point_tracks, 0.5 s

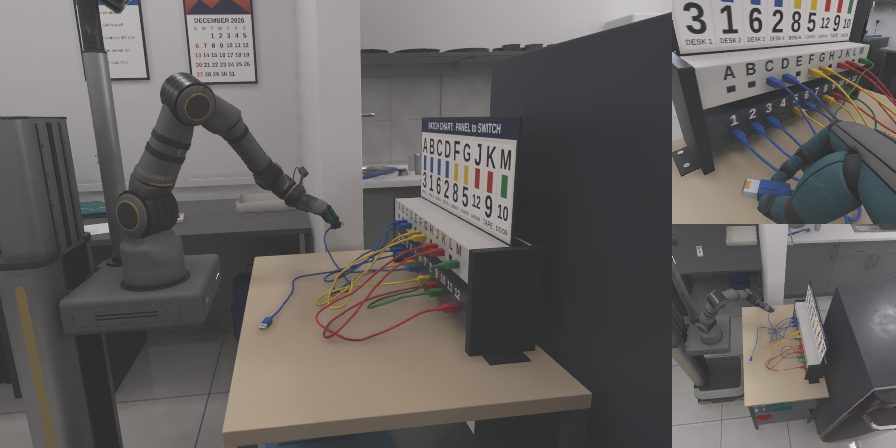R -2 0 1185, 56 63 54, 57 17 -80, 4, tips 13 27 104, 13 49 105, 5 38 53. Base. Camera 394, -3 -97 -23
0: (307.5, 193.0, 1.120)
1: (331.8, 222.4, 1.195)
2: (337.0, 224.0, 1.175)
3: (0.013, 0.027, 0.104)
4: (0.013, 0.049, 0.105)
5: (0.005, 0.038, 0.053)
base: (0.000, 0.000, 0.000)

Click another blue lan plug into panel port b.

0: (337.0, 174.5, 1.079)
1: (367.6, 209.2, 1.121)
2: (369.5, 210.7, 1.102)
3: (0.014, 0.039, 0.100)
4: (0.015, 0.038, 0.100)
5: (0.005, 0.037, 0.054)
